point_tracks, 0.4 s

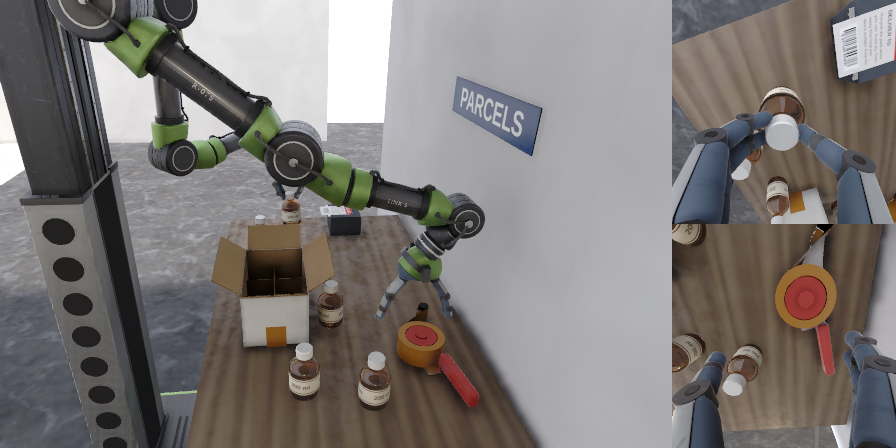R 168 187 969, -3 90 43, 99 -3 13, 126, tips 0 -75 146, 12 74 147, -12 74 147. L -155 -101 1549, 4 91 41, 96 7 -26, 25, tips 0 21 144, 12 -21 147, -12 -21 147. Base. Camera 744, 3 -90 -43
0: (419.3, 261.6, 0.917)
1: (379.9, 311.9, 0.960)
2: (445.9, 308.2, 0.978)
3: (0.000, -0.075, 0.146)
4: (0.012, 0.074, 0.147)
5: (-0.012, 0.074, 0.147)
10: (286.5, 159.6, 1.499)
11: (295.8, 193.9, 1.543)
12: (283.5, 193.1, 1.555)
13: (0.000, 0.021, 0.144)
14: (0.012, -0.021, 0.147)
15: (-0.012, -0.021, 0.147)
base: (0.000, 0.000, 0.000)

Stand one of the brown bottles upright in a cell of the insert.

0: (419.2, 261.9, 0.917)
1: (379.9, 312.2, 0.959)
2: (446.0, 308.4, 0.978)
10: (282.6, 143.7, 1.385)
11: (289.4, 181.7, 1.425)
12: (281.9, 180.3, 1.441)
13: (0.000, 0.001, 0.136)
14: (0.012, -0.005, 0.141)
15: (-0.012, -0.005, 0.141)
